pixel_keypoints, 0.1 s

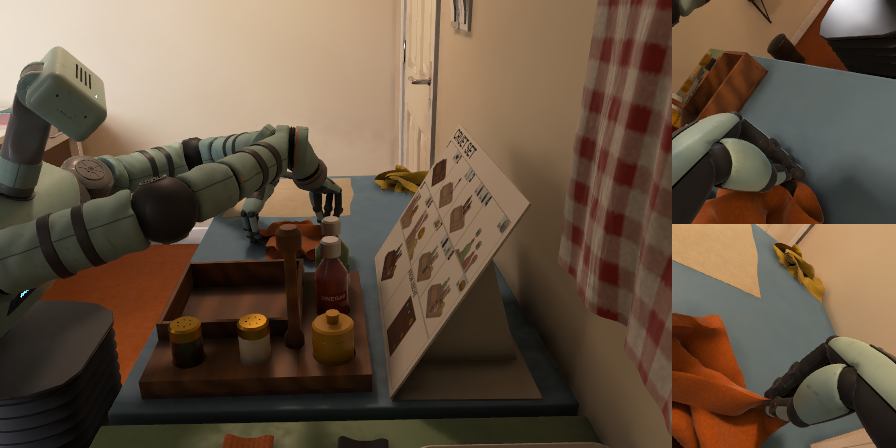R -19 0 1144, 2 93 37, 67 -29 69, 0, tips 11 33 105, 18 42 105, 4 42 105. L -171 31 1208, 2 93 37, 19 -37 91, 0, tips 11 -45 102, 18 -38 104, 4 -32 101. Base. Camera 482, -2 -93 -37

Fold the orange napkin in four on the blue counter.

R488411500t504523490i498486493m500493496 L414439500t505487493i497512494m500501499 B500500500
